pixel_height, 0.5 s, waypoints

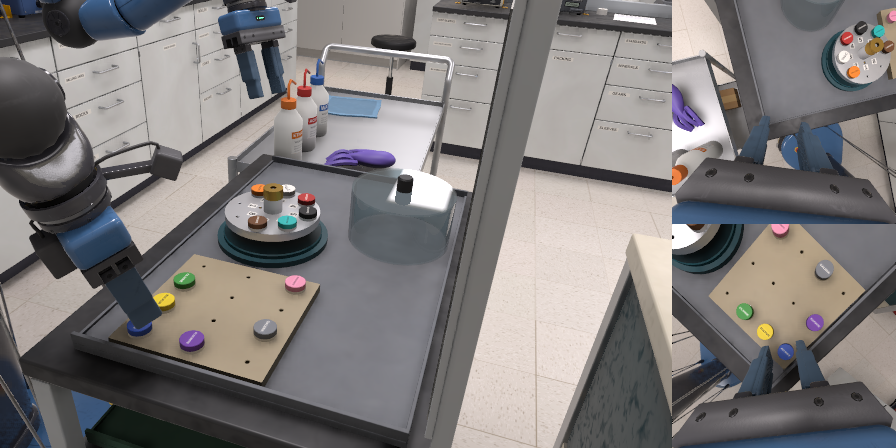R -184 355 442, 24 95 19, 60 0 -80, 34. L -102 259 898, 26 94 -23, -66 0 -75, 40. Base. Camera 417, 3 50 87, 100 -6 0

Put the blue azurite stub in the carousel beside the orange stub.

R138312046500500500500 L265087158 B500500500
